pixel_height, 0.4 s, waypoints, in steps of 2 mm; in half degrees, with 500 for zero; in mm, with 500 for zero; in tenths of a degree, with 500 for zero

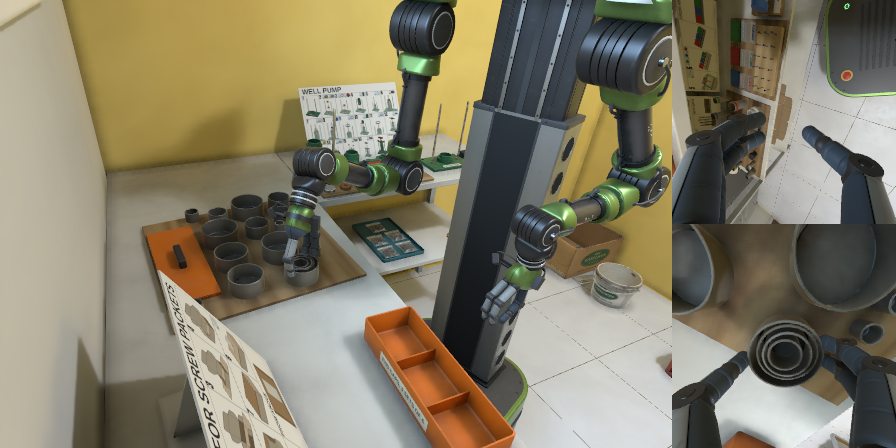R -60 595 832, 0 100 0, 38 0 92, 73, tips 0 -45 145, 12 45 147, -12 46 147. L 397 671 748, -39 89 -23, 77 46 45, 40, tips 0 29 145, 12 -28 147, -12 -28 147. Base. Camera 1450, 2 51 86, 100 -4 0

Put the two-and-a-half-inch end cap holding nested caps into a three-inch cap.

R294236455500502500485t500530494i500475497m500476497 L496316389500500500499t500500500i500500500m500500500 B500500500
